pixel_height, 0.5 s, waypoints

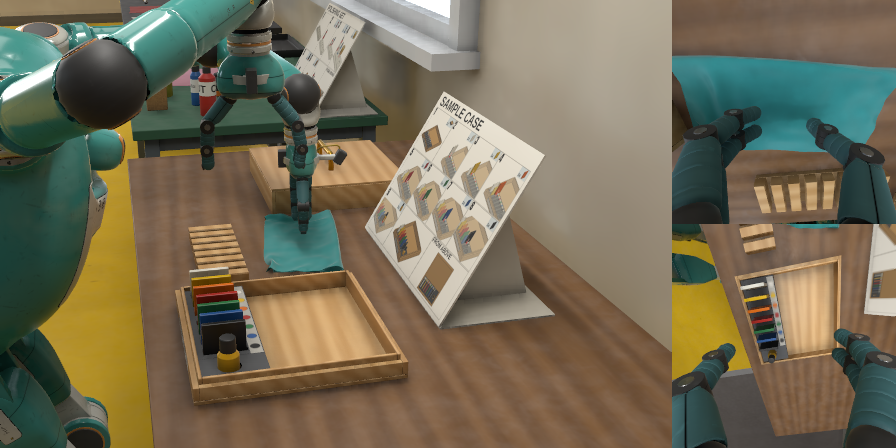R -114 365 1185, 1 100 1, 99 -1 12, 109, tips 0 -64 145, 12 63 147, -12 63 146. L -61 589 1533, 1 100 0, 8 0 -100, 50, tips 0 34 146, 12 -33 147, -12 -33 146. Base. Camera 638, 0 36 93, 100 0 0

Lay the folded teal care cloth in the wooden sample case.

R253157273500500500501t500500500i500500500m500500501 L300233018500501500499t500499500i500501500m500500500
